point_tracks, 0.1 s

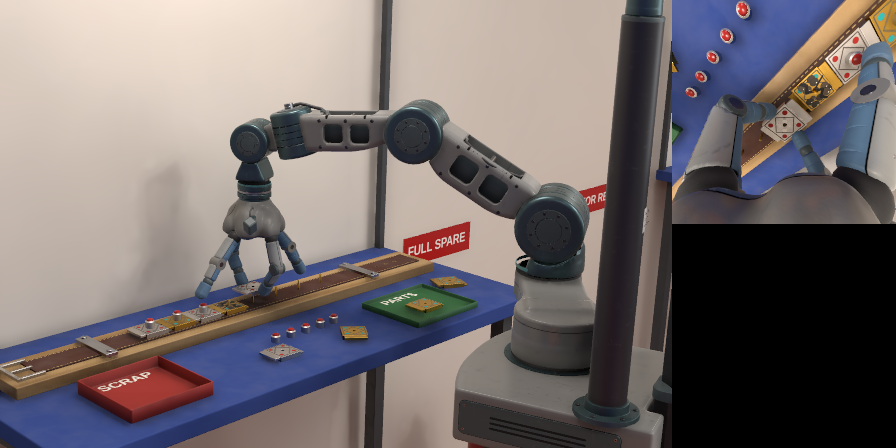R -147 107 2002, -3 96 27, -70 -21 68, 37, tips 0 -27 156, 117 0 144, 0 30 157, -112 0 147. Base. Camera 703, 2 -96 -27
0: (253.2, 218.1, 1.970)
1: (263.3, 286.8, 1.983)
2: (242.4, 279.0, 2.022)
3: (0.000, -0.027, 0.156)
4: (0.117, 0.000, 0.144)
5: (0.000, 0.030, 0.157)
6: (-0.112, 0.000, 0.147)
base: (0.000, 0.000, 0.000)

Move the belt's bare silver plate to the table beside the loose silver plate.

0: (252.4, 213.3, 1.951)
1: (260.4, 281.5, 1.970)
2: (243.9, 275.9, 1.997)
3: (0.000, -0.005, 0.145)
4: (0.110, 0.000, 0.149)
5: (0.000, -0.006, 0.136)
6: (-0.105, 0.000, 0.152)
